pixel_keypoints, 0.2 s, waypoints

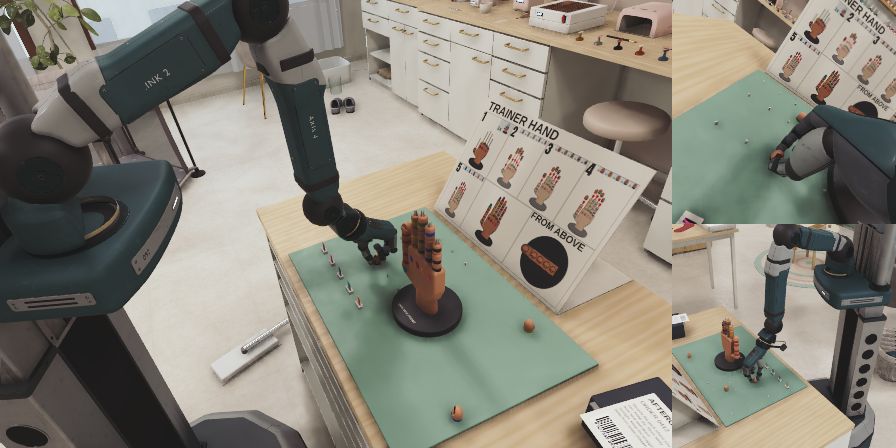R 93 74 1008, 7 72 69, 94 -28 19, 4, tips 15 32 125, 15 60 126, 7 43 74. Base. Camera 685, -12 -80 -58

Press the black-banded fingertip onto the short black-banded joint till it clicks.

R540489500536549501544547499t501504499i501496499m500500500 B500500500
